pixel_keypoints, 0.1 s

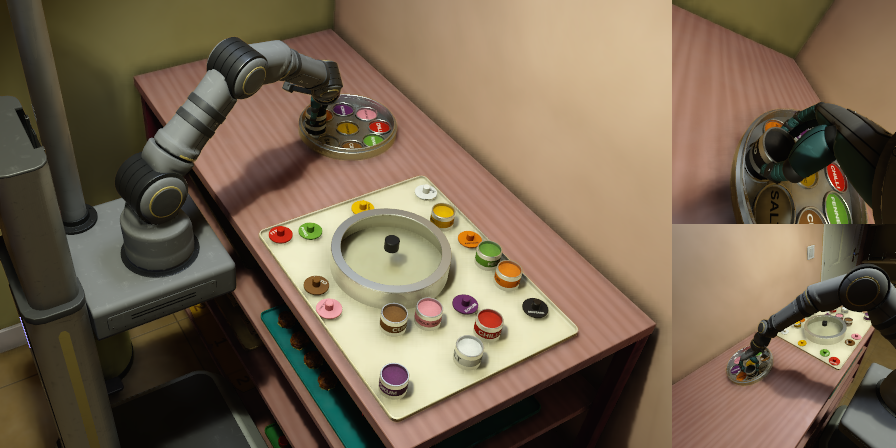R -46 -261 1897, -22 65 73, 28 -67 69, 44, tips 13 12 105, 18 68 105, 3 68 105. Base. Camera 1141, 5 -74 -67

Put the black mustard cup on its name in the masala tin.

R490283504477351507483333501t500512498i500491499m500497500 B500500500
